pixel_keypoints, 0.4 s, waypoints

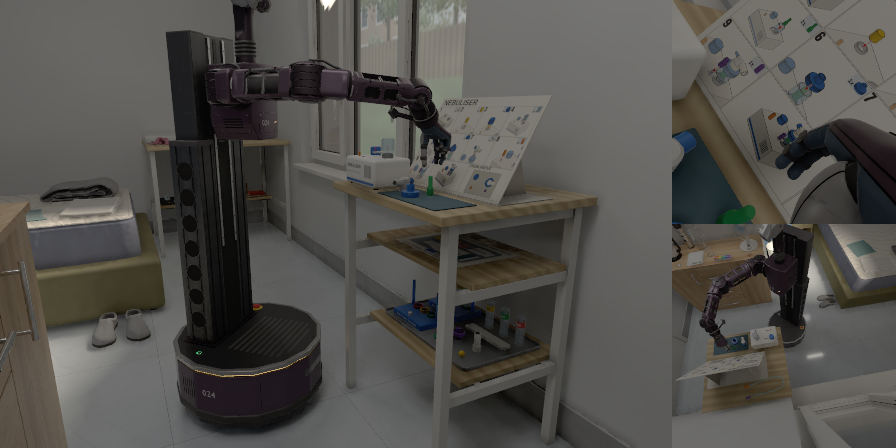R 260 -169 1251, 1 97 25, 70 -19 69, 55, tips 12 5 104, 20 73 105, 5 73 105, -8 34 56, -18 33 50. Base. Camera 1024, -1 -97 -25

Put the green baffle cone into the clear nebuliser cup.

R596341501587411504601407499t500503500i500498500m500498500r500500500l500500500 B500500500
